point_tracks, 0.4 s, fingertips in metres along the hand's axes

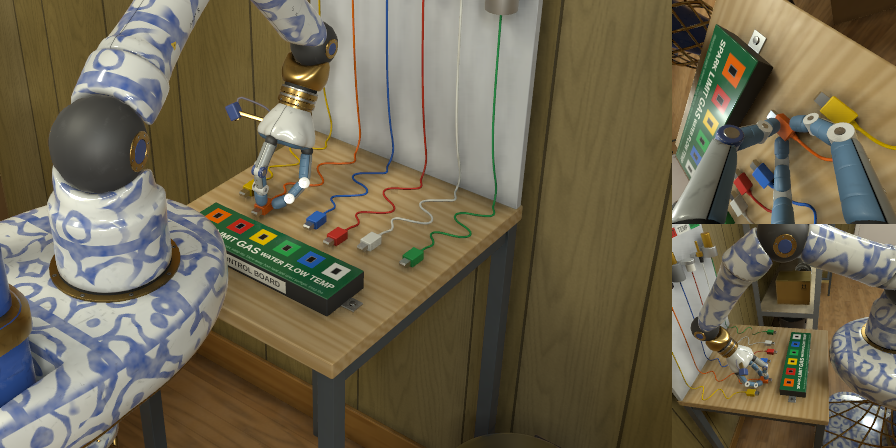R -108 -42 1767, -29 95 11, 47 4 88, 16, tips 0 -14 146, 16 7 145, -15 6 145. Camera 1717, 0 -83 -56
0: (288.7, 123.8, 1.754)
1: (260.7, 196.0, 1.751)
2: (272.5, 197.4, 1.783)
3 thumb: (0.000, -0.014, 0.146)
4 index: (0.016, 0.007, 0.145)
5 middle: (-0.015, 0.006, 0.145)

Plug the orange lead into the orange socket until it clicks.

0: (288.7, 123.7, 1.754)
1: (263.3, 196.3, 1.758)
2: (270.0, 197.1, 1.776)
3 thumb: (0.000, -0.008, 0.146)
4 index: (-0.002, 0.002, 0.135)
5 middle: (0.003, 0.002, 0.135)
